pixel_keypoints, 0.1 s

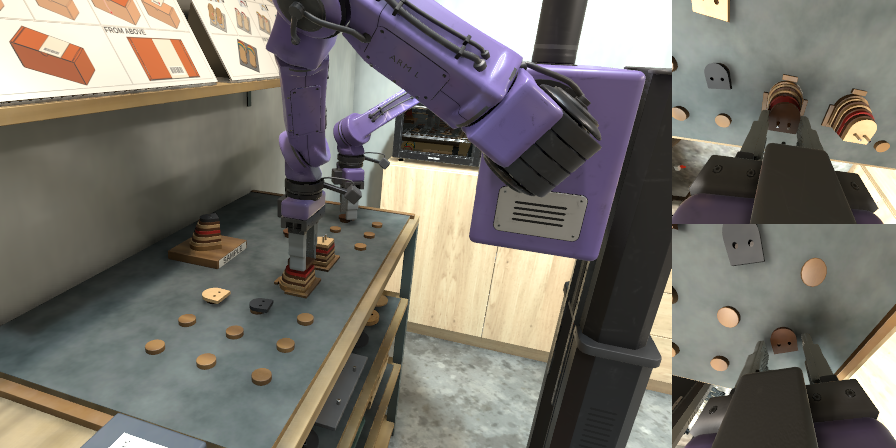R 33 -34 1227, -4 93 36, -25 -36 90, 50. L -61 63 866, -4 93 35, 32 -32 89, 41. Base. Camera 443, 4 -93 -36

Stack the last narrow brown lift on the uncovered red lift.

R513416502515489502508476502 L468464504472546501461564507 B500500500
